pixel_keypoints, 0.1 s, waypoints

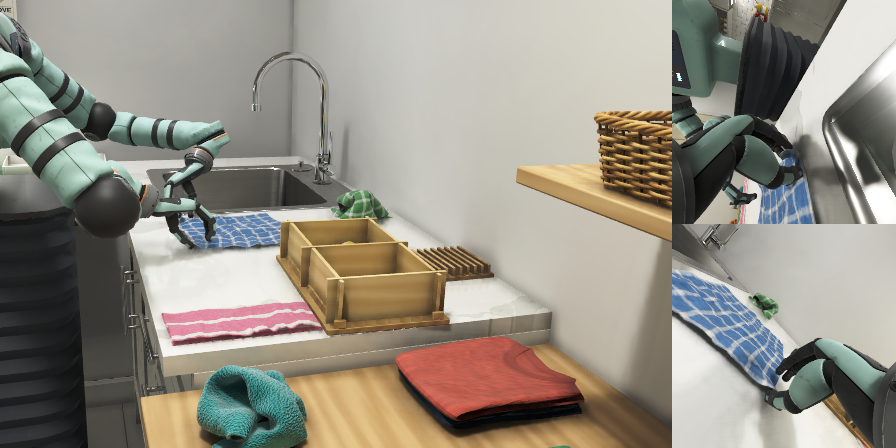R -270 30 1425, 37 85 38, 87 -46 18, 24, tips 13 21 104, 18 58 105, 3 58 105. L -338 -24 1610, 19 97 -15, 73 -3 69, 22, tips 13 -22 104, 18 -57 105, 4 -57 105. Base. Camera 443, 3 -96 -27

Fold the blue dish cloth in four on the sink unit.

R332437495351524496369511495t500500500i500501500m500500500 L336401499354477501335478498t500501500i500500500m500499500 B500500500
